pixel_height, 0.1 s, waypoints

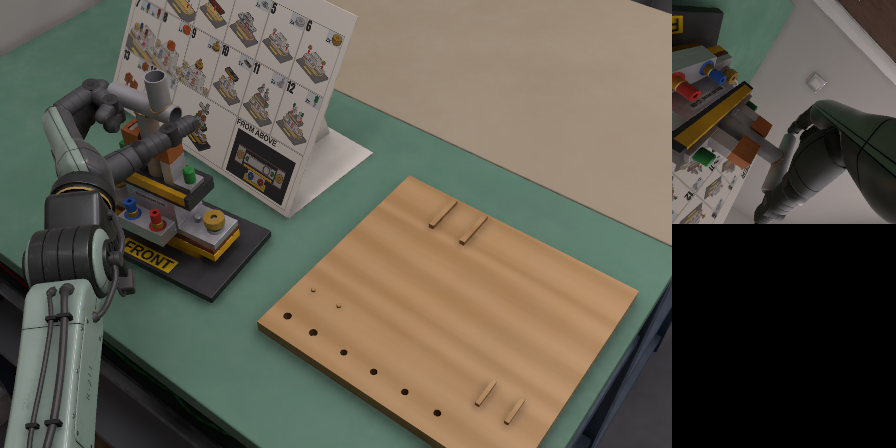R -237 582 746, 53 -2 85, -85 1 53, 83, tips 20 -13 147, 20 125 148, 8 52 90, -13 48 80. Base. Camera 819, 0 73 69, 100 1 0

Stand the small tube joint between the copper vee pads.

R118123236500500500501t501500500i500500500m500500499r500500499 B500500500
